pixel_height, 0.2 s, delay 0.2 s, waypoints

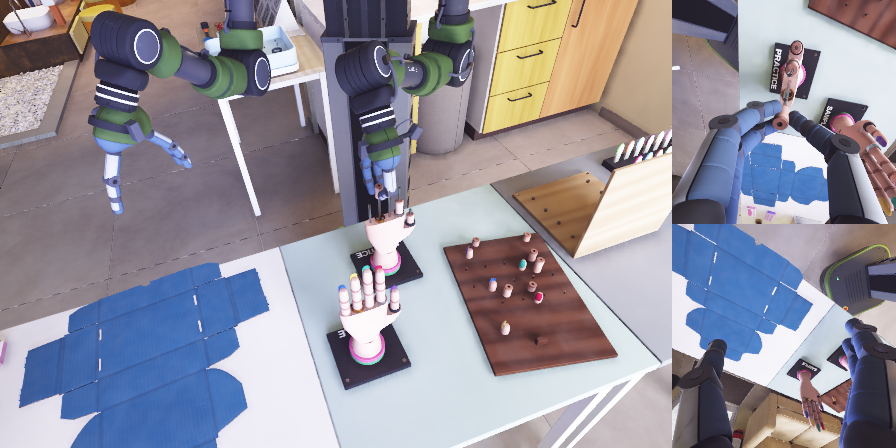R -378 439 576, 0 100 1, 57 0 82, 126, tips 0 -75 146, 12 74 147, -12 74 147. L 35 537 621, -4 99 10, 38 11 -92, 5, tips 0 12 145, 12 -11 146, -12 -10 147. Base. Camera 792, -7 71 70, 100 10 0

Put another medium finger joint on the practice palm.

R151181352 L380207206501500500495t500490496i500508497m500510496 B500500500
